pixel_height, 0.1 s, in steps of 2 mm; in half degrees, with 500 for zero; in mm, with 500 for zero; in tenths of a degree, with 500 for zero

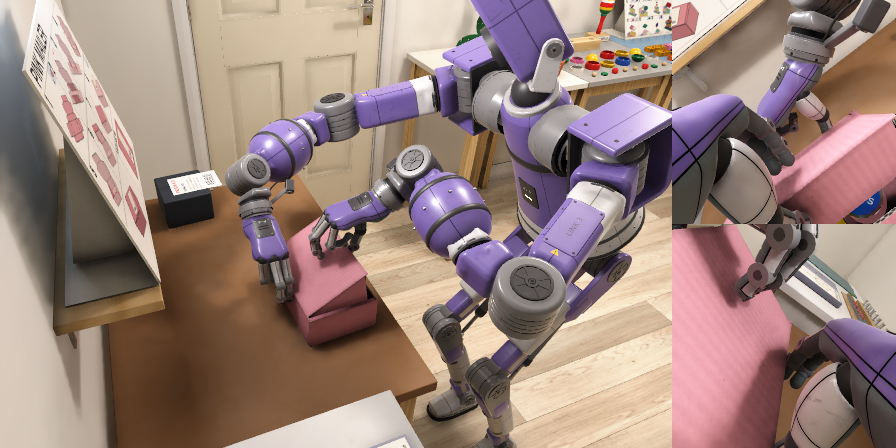R -95 688 737, 7 98 -20, 34 -21 -92, 64, tips 14 7 124, 23 86 125, 6 86 126, -10 40 66. L 8 618 761, -25 97 -7, 93 26 28, 43, tips 15 -15 124, 23 -73 125, 6 -73 125, -10 -41 66. Base. Camera 1538, 1 59 81, 100 -2 0

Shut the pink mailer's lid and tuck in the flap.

R278285424500500500501t502500500i500500500m500500500r500500500 L330253457500500500486t499491500i500501500m500500501r500501500
